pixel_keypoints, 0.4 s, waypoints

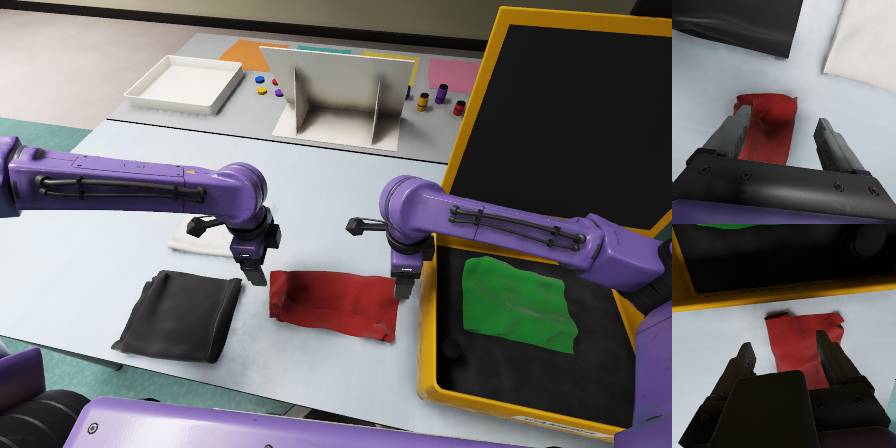R 129 97 587, 10 59 80, -11 81 -58, 78. L -146 75 607, 0 58 81, 9 -81 58, 79. Base. Head 6 54. Camera 644, 0 -58 -81

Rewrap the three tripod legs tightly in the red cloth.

R568530542563549531563610538 L419511540436530529427589538 B500500500
